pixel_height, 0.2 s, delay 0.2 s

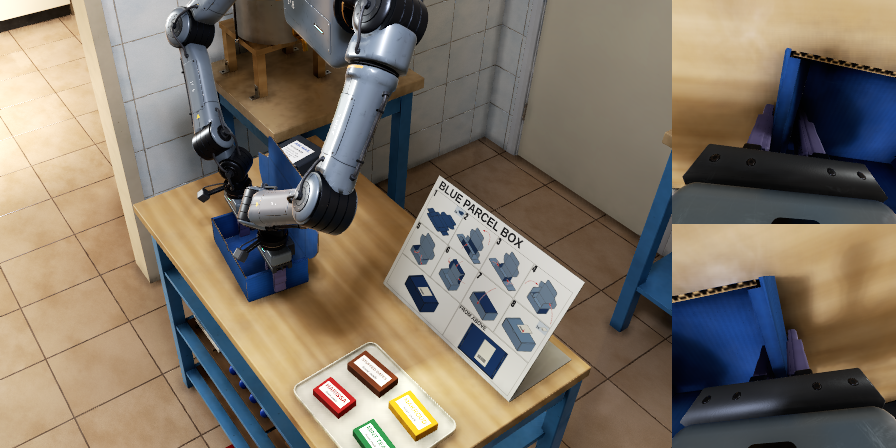R -246 1267 1451, 0 100 1, -45 -1 89, 14. L -145 1254 1248, 0 100 -1, -44 1 90, 30. Base. Camera 1282, 0 65 76, 100 0 0

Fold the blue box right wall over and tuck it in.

R243229010501500500497 L278282030498501498485 B500500500
